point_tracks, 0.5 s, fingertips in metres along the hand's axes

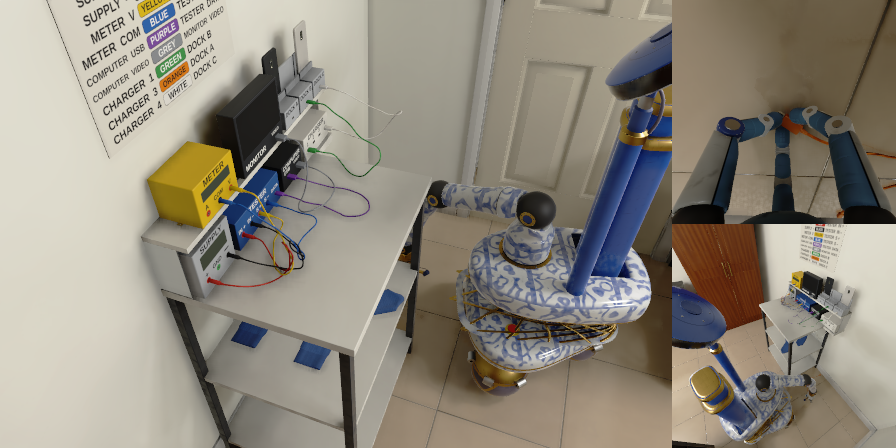R 280 262 2268, 4 73 68, -76 46 -46, 12, tips 0 -11 144, 15 7 146, -13 5 146. Base. Camera 1749, -4 -74 -67
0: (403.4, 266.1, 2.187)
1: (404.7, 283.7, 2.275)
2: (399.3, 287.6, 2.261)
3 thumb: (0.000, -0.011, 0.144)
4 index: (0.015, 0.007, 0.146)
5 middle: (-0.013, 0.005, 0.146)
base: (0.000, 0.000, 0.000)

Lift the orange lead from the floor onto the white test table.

0: (402.9, 255.4, 2.139)
1: (403.3, 274.5, 2.225)
2: (399.8, 277.0, 2.216)
3 thumb: (0.000, -0.010, 0.144)
4 index: (0.008, 0.005, 0.143)
5 middle: (-0.006, 0.004, 0.143)
